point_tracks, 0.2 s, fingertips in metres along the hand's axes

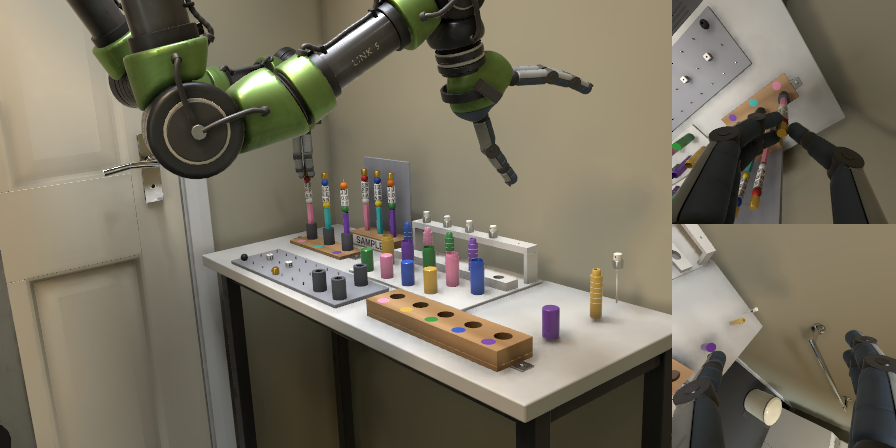R 273 -125 924, 81 45 38, 55 -80 -24, 126, tips 0 -75 146, 12 74 147, -12 74 147. L -66 -122 1569, 7 97 23, 10 -23 97, 6, tips 0 13 145, 12 -10 147, -12 -11 147. Base. Camera 416, -7 -97 -24
0: (474.2, 81.9, 0.879)
1: (507.1, 173.9, 0.942)
2: (575.8, 82.5, 0.906)
3 thumb: (0.000, -0.075, 0.146)
4 index: (0.012, 0.074, 0.147)
5 middle: (-0.012, 0.074, 0.147)
10: (301.3, 115.4, 1.542)
11: (306.5, 168.0, 1.582)
12: (304.9, 169.8, 1.556)
13 thumb: (0.000, 0.013, 0.145)
14 index: (0.012, -0.010, 0.147)
15 middle: (-0.012, -0.011, 0.147)
base: (0.000, 0.000, 0.000)

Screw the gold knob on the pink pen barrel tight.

0: (474.5, 82.0, 0.879)
1: (507.4, 174.0, 0.942)
2: (576.1, 82.6, 0.906)
10: (301.2, 115.2, 1.542)
11: (302.8, 168.0, 1.583)
12: (308.1, 169.4, 1.557)
13 thumb: (0.000, 0.014, 0.145)
14 index: (0.012, -0.012, 0.146)
15 middle: (-0.012, -0.012, 0.146)
